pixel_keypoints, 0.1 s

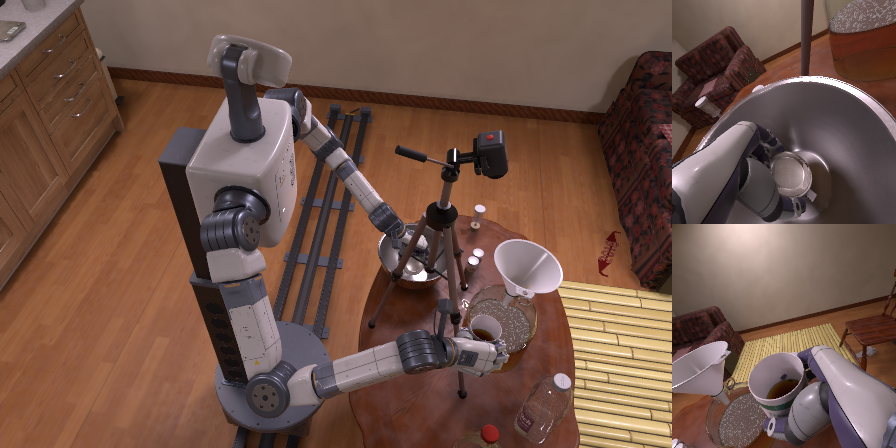R 326 253 1176, 37 -9 93, 88 34 -32, 55, tips 15 10 124, 21 78 125, 4 82 125, -12 81 122, -28 76 109. L 254 129 1726, 2 78 62, -99 11 -10, 44, tips 15 -6 124, 15 -84 125, 6 -45 63, -10 -43 56, -22 -42 51. Base. Camera 1424, 0 -67 -74

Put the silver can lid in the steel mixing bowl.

R638694499632660498658677502t503541490i499478495m500489498r501493499l500500500 L578521509569564509583562508t502471497i503530495m500500500r500500500l500500500 B500500500
